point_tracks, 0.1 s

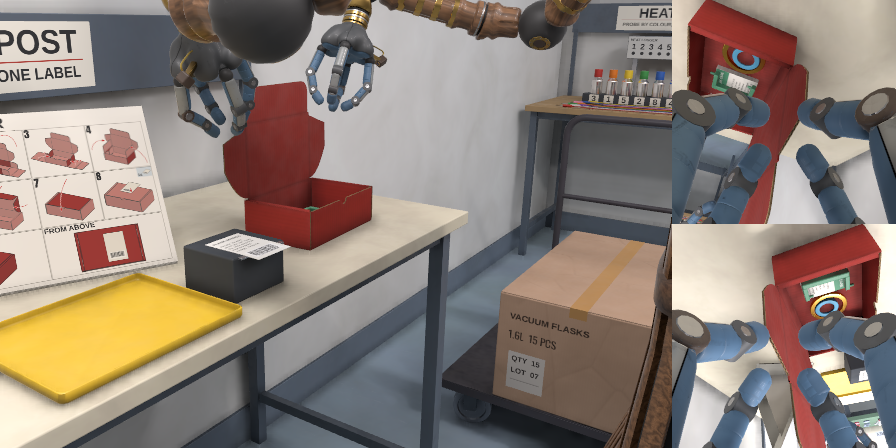R -7 -281 1511, -27 96 -9, -4 -11 -99, 40, tips 0 -30 179, 29 0 178, 0 29 179, -29 0 179. L -198 -187 1204, 18 75 63, -77 51 -39, 38, tips 0 29 179, 29 0 179, 0 -29 179, -29 0 179. Base. Camera 1264, 0 -96 -29
0: (346.1, 50.1, 1.521)
1: (332.6, 103.1, 1.540)
2: (331.4, 95.5, 1.481)
3: (0.000, -0.030, 0.179)
4: (0.029, 0.000, 0.178)
5: (0.000, 0.029, 0.179)
6: (-0.029, 0.000, 0.179)
10: (206.2, 59.7, 1.128)
11: (212.6, 127.1, 1.193)
12: (239.1, 112.8, 1.215)
13: (0.000, 0.029, 0.179)
14: (0.029, 0.000, 0.179)
15: (0.000, -0.029, 0.179)
16: (-0.029, 0.000, 0.179)
base: (0.000, 0.000, 0.000)

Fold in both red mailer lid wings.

0: (343.4, 50.2, 1.526)
1: (328.3, 102.7, 1.544)
2: (330.1, 95.7, 1.484)
3: (0.000, -0.029, 0.178)
4: (0.030, 0.000, 0.178)
5: (0.000, 0.030, 0.178)
6: (-0.030, 0.000, 0.178)
10: (199.1, 59.6, 1.130)
11: (206.4, 125.5, 1.199)
12: (235.0, 112.3, 1.215)
15: (0.000, -0.029, 0.178)
